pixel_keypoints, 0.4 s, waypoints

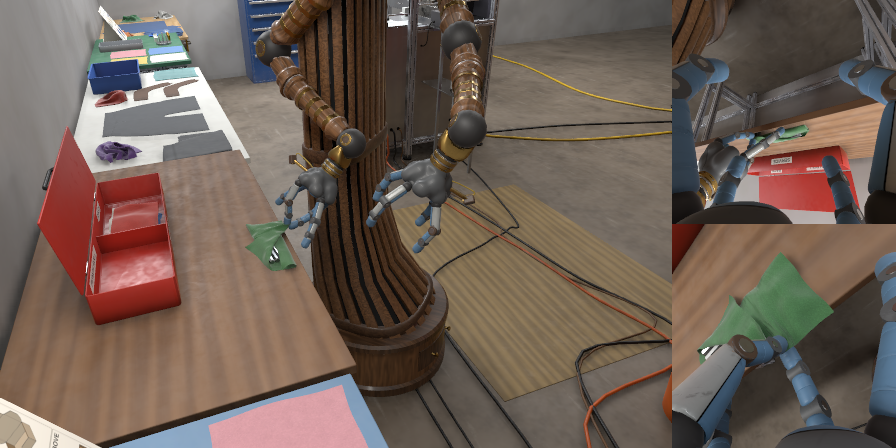R -129 -6 1435, -61 77 19, 70 41 59, 0, tips 0 -8 179, 124 0 173, -1 8 181, -123 0 173. L 153 -9 1238, -48 71 52, 48 71 -52, 160, tips 0 89 179, 90 0 179, 0 -90 179, -90 0 179. Base. Camera 1599, -3 -86 -51

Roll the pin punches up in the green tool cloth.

R479447500448490494461500506t500483500i522500485m501517498r476500484 L588440500579531502542459498t500500500i501500499m500500500r500500499 B500500500
